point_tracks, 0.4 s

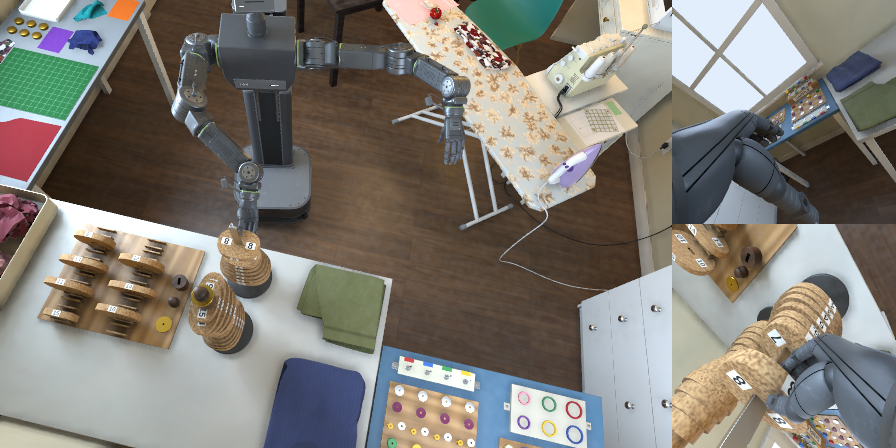R -302 35 1323, -4 87 -49, -15 48 86, 17, tips 13 24 104, 18 54 105, 3 54 105, -10 53 102, -23 52 91. L 356 -242 1382, -7 60 80, -9 -80 59, 81, tips 13 10 103, 18 -89 104, 3 -90 105, -11 -90 102, -24 -88 86. Base. Camera 1569, 8 -42 -90
0: (245.1, 201.9, 1.383)
1: (239.3, 231.2, 1.307)
2: (239.9, 236.6, 1.339)
3: (0.013, 0.024, 0.104)
4: (0.018, 0.054, 0.105)
5: (0.003, 0.054, 0.105)
6: (-0.010, 0.053, 0.102)
7: (-0.023, 0.052, 0.091)
10: (453.5, 120.7, 1.286)
11: (439.3, 139.3, 1.411)
12: (446.8, 160.5, 1.352)
13: (0.013, 0.010, 0.103)
14: (0.018, -0.089, 0.104)
15: (0.003, -0.090, 0.105)
16: (-0.011, -0.090, 0.102)
17: (-0.024, -0.088, 0.086)
base: (0.000, 0.000, 0.000)

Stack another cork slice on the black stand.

0: (246.3, 206.8, 1.415)
1: (240.8, 237.4, 1.350)
2: (241.2, 240.2, 1.369)
3: (0.013, 0.033, 0.101)
4: (0.018, 0.048, 0.103)
5: (0.003, 0.051, 0.105)
6: (-0.010, 0.051, 0.102)
10: (453.5, 120.8, 1.286)
11: (439.3, 139.3, 1.411)
12: (446.7, 160.5, 1.352)
